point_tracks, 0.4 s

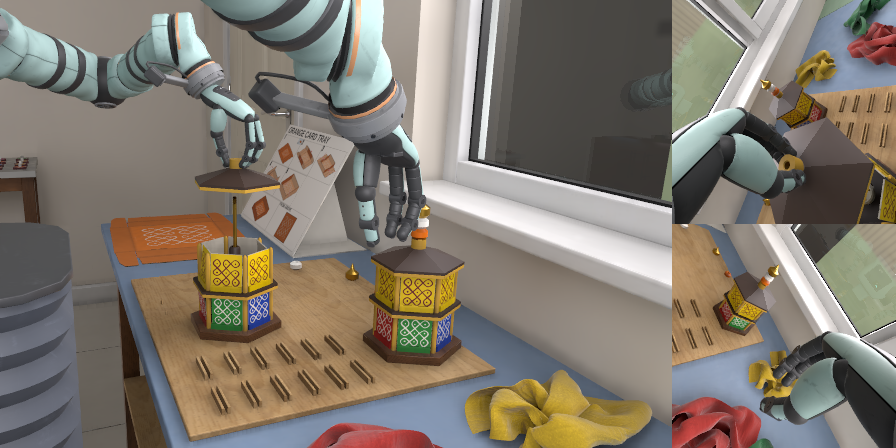R 47 6 570, -3 97 25, 65 -17 74, 23, tips 12 21 105, 18 57 105, 4 57 105. L -153 -97 913, -3 97 25, -99 -7 16, 14, tips 12 -25 104, 17 -51 105, 4 -52 105. Base. Camera 415, 3 -97 -25
0: (390.6, 101.9, 0.541)
1: (370.0, 233.5, 0.554)
2: (396.3, 225.6, 0.586)
3: (0.012, 0.021, 0.105)
4: (0.018, 0.057, 0.105)
5: (0.004, 0.057, 0.105)
10: (234.0, 79.2, 0.883)
11: (224.6, 159.0, 0.916)
12: (245.9, 160.1, 0.911)
13: (0.012, -0.025, 0.104)
14: (0.017, -0.051, 0.105)
15: (0.004, -0.052, 0.105)
base: (0.000, 0.000, 0.000)

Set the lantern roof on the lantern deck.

0: (390.5, 101.8, 0.541)
1: (369.9, 233.3, 0.554)
2: (396.4, 225.4, 0.587)
3: (0.013, 0.021, 0.105)
5: (0.004, 0.058, 0.105)
10: (232.3, 85.1, 0.882)
11: (226.9, 165.1, 0.913)
12: (239.4, 165.8, 0.910)
13: (0.015, -0.043, 0.098)
14: (0.017, -0.040, 0.101)
15: (0.004, -0.046, 0.102)
